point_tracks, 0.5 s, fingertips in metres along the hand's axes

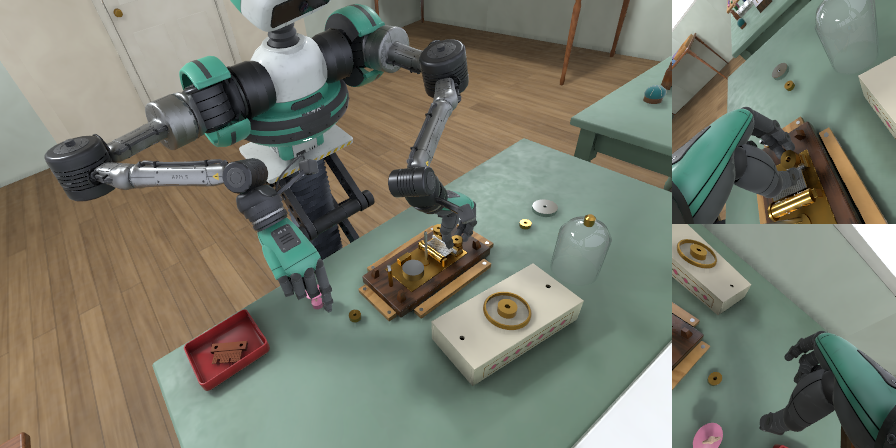R -41 111 698, 16 75 64, 56 47 -68, 54, tips 15 0 125, 15 94 125, 6 43 74, -10 40 66, -22 39 60. L 252 29 848, 16 75 65, -79 49 -37, 19, tips 15 -27 125, 24 -62 126, 7 -60 126, -10 -41 66, -22 -39 60. Base. Camera 674, -16 -75 -64
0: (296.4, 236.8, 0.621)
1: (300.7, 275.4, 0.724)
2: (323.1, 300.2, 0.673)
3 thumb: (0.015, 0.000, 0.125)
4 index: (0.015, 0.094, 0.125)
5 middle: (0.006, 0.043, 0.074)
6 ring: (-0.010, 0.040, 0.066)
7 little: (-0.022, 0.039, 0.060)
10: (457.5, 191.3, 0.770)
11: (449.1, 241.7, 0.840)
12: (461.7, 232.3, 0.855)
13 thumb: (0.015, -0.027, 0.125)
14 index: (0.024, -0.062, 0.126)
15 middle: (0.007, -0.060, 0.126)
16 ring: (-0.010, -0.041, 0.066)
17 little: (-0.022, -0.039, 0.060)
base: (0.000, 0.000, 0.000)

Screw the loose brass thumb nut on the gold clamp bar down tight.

0: (296.3, 236.9, 0.621)
1: (300.6, 275.5, 0.724)
2: (323.1, 300.5, 0.673)
5 middle: (0.006, 0.044, 0.073)
7 little: (-0.021, 0.039, 0.059)
10: (458.1, 191.9, 0.770)
11: (450.9, 237.2, 0.850)
12: (461.2, 238.3, 0.843)
13 thumb: (0.017, -0.048, 0.119)
14 index: (0.023, -0.053, 0.122)
15 middle: (0.006, -0.054, 0.122)
16 ring: (-0.010, -0.041, 0.061)
17 little: (-0.020, -0.039, 0.056)
base: (0.000, 0.000, -0.001)
